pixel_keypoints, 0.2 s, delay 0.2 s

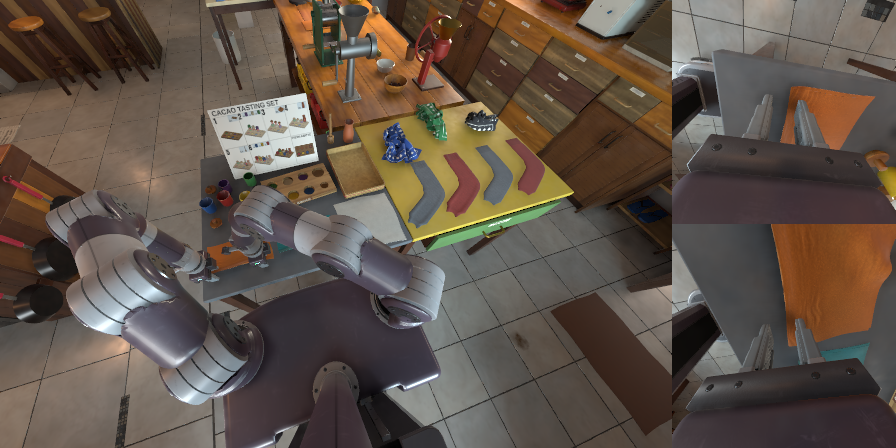R -280 138 866, -3 44 90, -30 -86 41, 33. L -458 186 840, -2 44 90, -29 -86 42, 33. Base. Camera 845, 0 -49 -87

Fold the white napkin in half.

R417539481428569475426545485 L359564479376566484377591474 B500500500
